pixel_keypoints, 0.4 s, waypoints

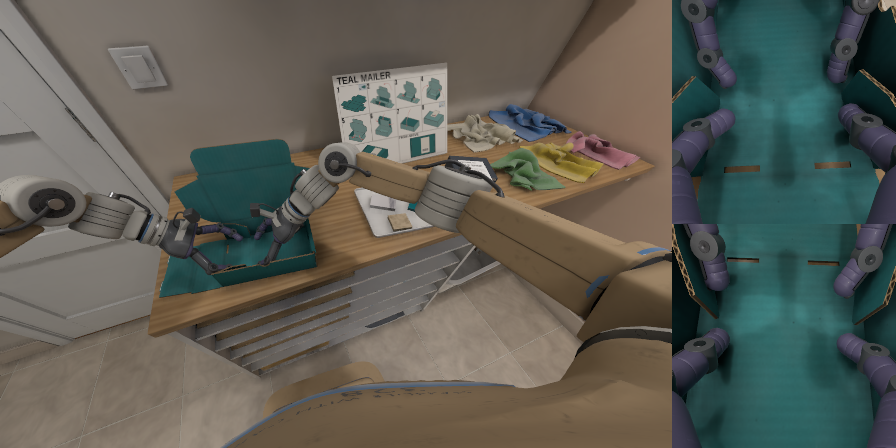R -193 66 558, -66 59 46, -23 -74 63, 79, tips 0 -48 146, 0 47 147. L -242 67 540, 69 34 64, 23 74 -64, 76, tips 0 48 146, 0 -45 147. Base. Camera 482, 0 -66 -76

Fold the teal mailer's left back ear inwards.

R450500515424570511424517518t500501501i500508500 L346516503401567498404514507t500503500i500494500 B500500500
